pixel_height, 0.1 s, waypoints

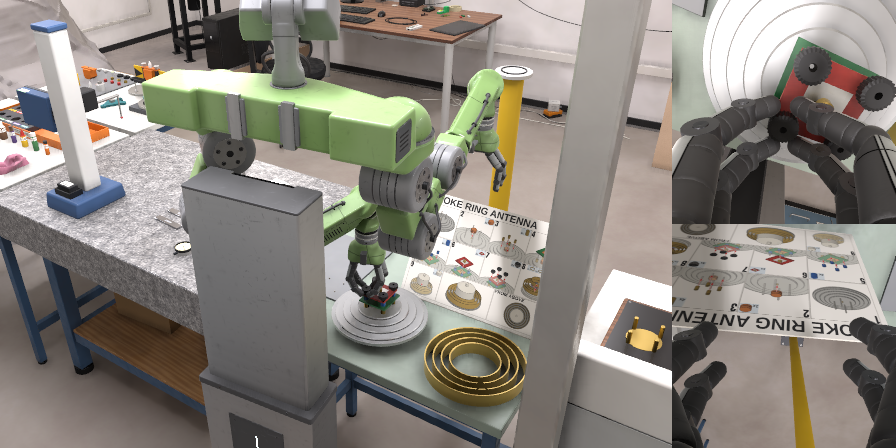R 354 795 1579, 0 100 0, -88 0 47, 100, tips 18 -58 146, 18 58 147, -18 58 147, -18 -58 147. L 58 1015 1407, -1 100 0, 97 0 -24, 6, tips 18 12 146, 18 -11 146, -18 -10 146, -18 11 146. Base. Camera 1139, -1 50 86, 100 2 0

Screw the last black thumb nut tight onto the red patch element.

R475179344500500500501t500500501i500500500m500500500r500500500 L365287125501413499504t500502500i500498500m500497500r500502500 B500500500
